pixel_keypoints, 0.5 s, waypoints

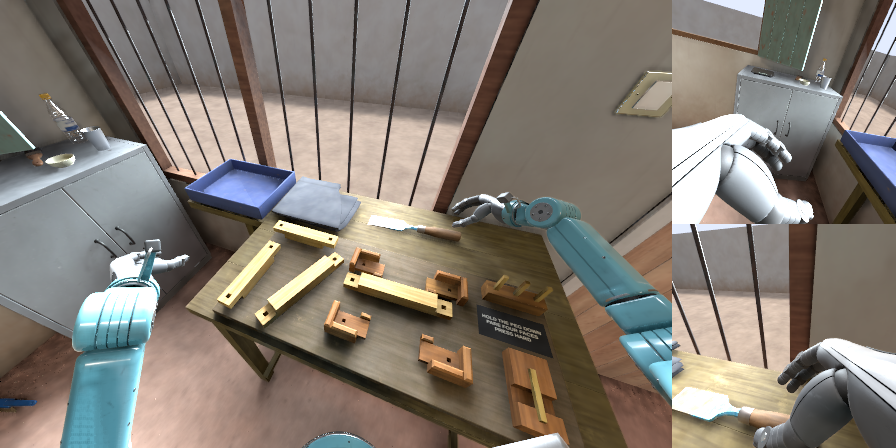R 367 -22 679, -62 37 69, 38 -63 68, 56, tips 15 12 124, 21 82 125, 4 82 125. L -364 74 486, 8 -13 99, 99 7 -7, 49, tips 15 -15 125, 21 -79 126, 4 -79 125. Base. Head -9 43. Camera 574, 0 -73 -68

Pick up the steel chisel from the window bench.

R659462539616500532616476538t500500500i500500500m500500500 L273580500349551500317547501t500500500i500500500m500500500 B500500500
